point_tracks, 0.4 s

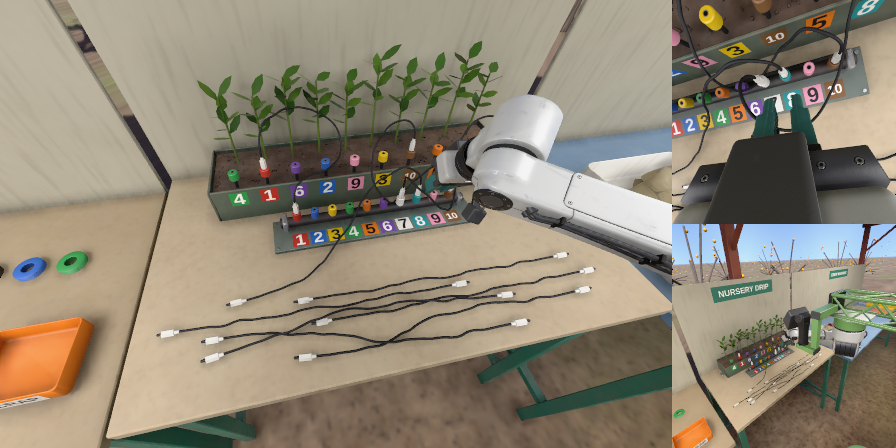R 208 -81 583, -12 15 98, 99 -5 13, 19. Base. Head -12 50. Camera 537, 0 -64 -77
0: (470.7, 163.0, 0.465)
1: (427.1, 184.1, 0.580)
2: (445.0, 183.4, 0.585)
base: (0.000, 0.000, 0.000)
head: (-0.209, 0.872)

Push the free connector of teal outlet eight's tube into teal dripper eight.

0: (479.1, 151.8, 0.400)
1: (426.7, 186.7, 0.510)
2: (447.0, 190.8, 0.514)
